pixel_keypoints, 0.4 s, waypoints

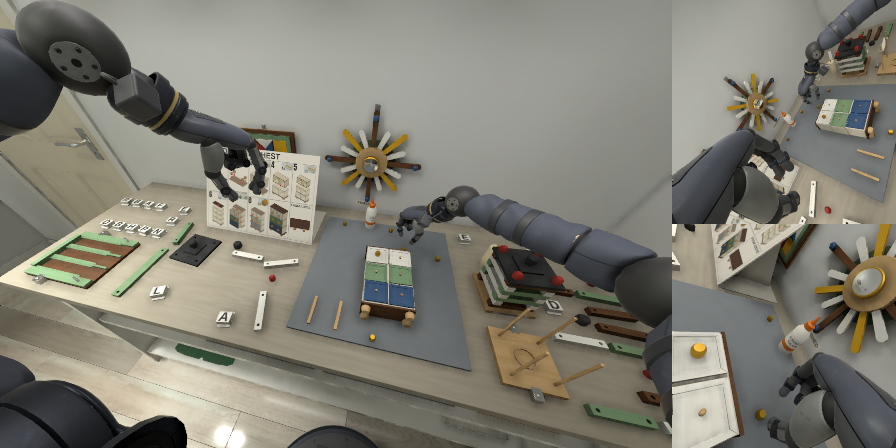R 224 40 712, 0 75 66, -56 -55 62, 15, tips 15 26 124, 16 68 126, 6 44 74, -10 40 66, -21 39 59. L -161 -60 392, 0 75 66, -74 44 -50, 23, tips 15 -27 124, 24 -66 126, 7 -66 125, -10 -40 66, -21 -40 59. Base. Head 13 42. Camera 580, 0 -75 -66

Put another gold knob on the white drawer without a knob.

R574494556568538555563531546t500500500i500500500m500500500r500500499l500500500 L384338501398453504418442497t500501500r500500500l500500500 B500500500
